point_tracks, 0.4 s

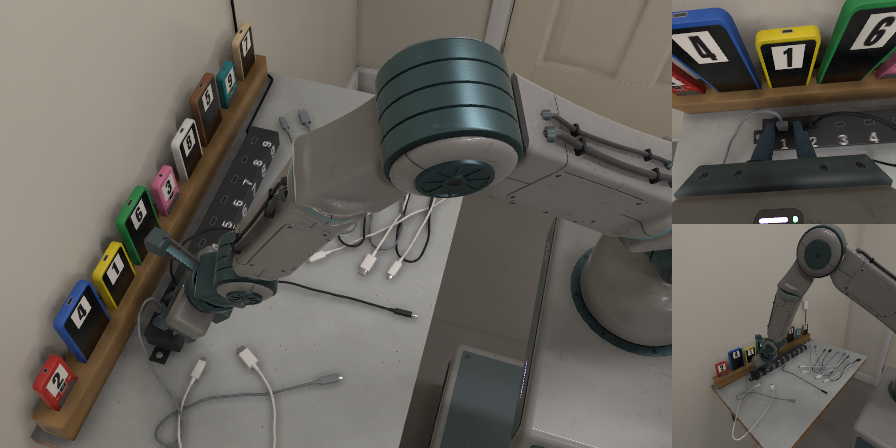R -227 120 950, -58 32 75, 29 -78 55, 26. Base. Camera 891, -1 -58 -81
0: (207.4, 289.0, 0.860)
1: (161.6, 325.2, 0.937)
2: (175.8, 296.6, 0.963)
base: (0.000, 0.000, 0.000)

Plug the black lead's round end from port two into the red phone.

0: (242.3, 282.4, 0.826)
1: (191.3, 321.5, 0.903)
2: (206.1, 290.0, 0.930)
base: (0.000, 0.000, -0.001)
